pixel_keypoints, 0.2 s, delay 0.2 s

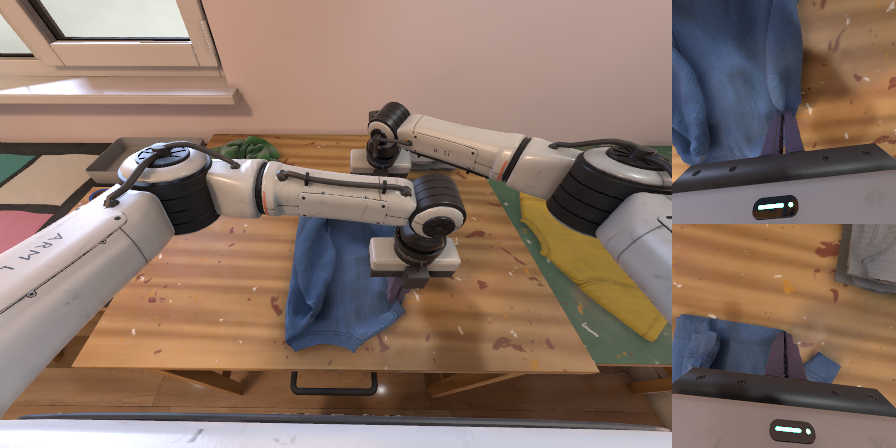R 99 -85 677, 1 35 93, 100 1 -1, 3. L 119 143 493, 0 64 77, 100 1 -1, 4. Base. Camera 1306, 0 -64 -77

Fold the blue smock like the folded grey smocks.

R540415494528452495539452495 L569553480563600484548600483 B500500500
